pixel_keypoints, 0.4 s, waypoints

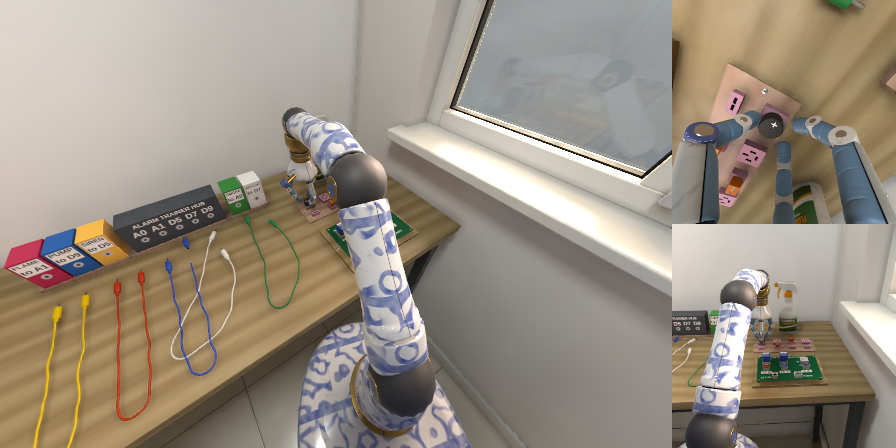R -104 -92 767, -1 68 73, -55 -61 56, 37, tips 0 -38 147, 17 10 147, -18 10 146. Camera 1398, 0 -69 -73

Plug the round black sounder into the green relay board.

R465413500472464504466453497t500500500i493496500m506497500
